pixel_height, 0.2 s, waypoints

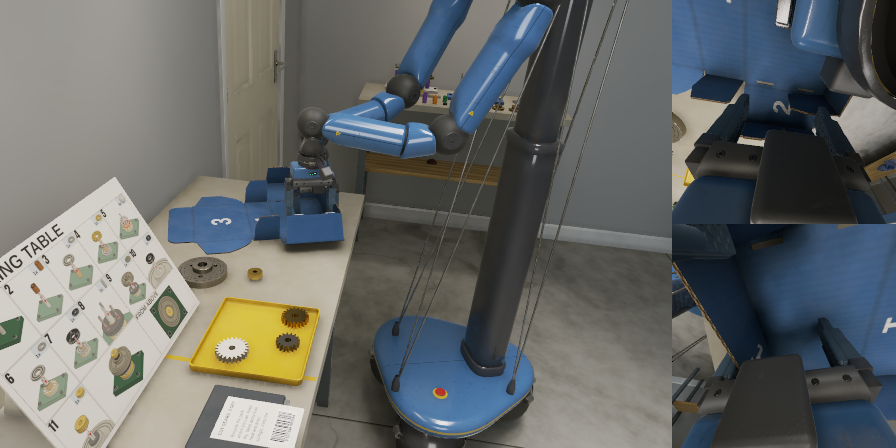R -16 649 1333, 6 100 1, -97 6 -25, 93. L -31 586 1220, 0 100 0, 97 0 25, 94. Base. Camera 666, 3 45 89, 100 -6 0

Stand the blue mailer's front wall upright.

R317218000502498493501 L308211074500500500500 B500501500
